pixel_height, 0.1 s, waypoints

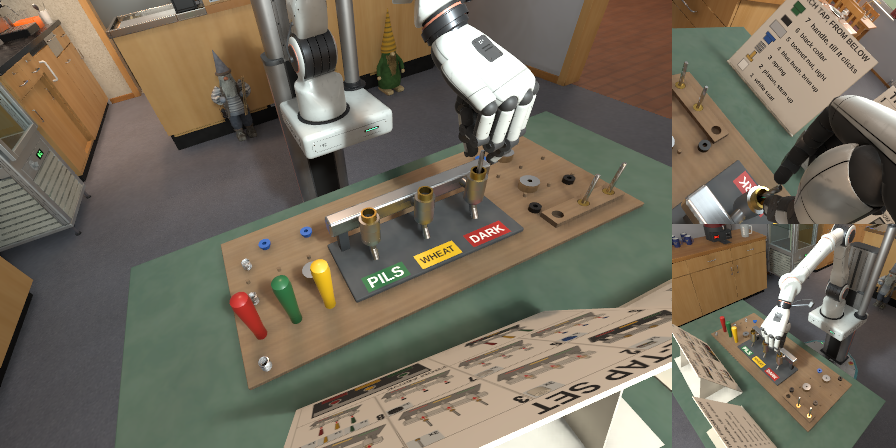R 205 334 479, 0 100 0, 67 0 -74, 5, tips 21 47 177, 22 85 178, 9 62 101, -14 56 92, -30 55 83. Base. Camera 518, -10 70 71, 99 14 0

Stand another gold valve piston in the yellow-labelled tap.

R482148188500499500501t500499500i499499500m500500504r500501501l500500501 B500501500
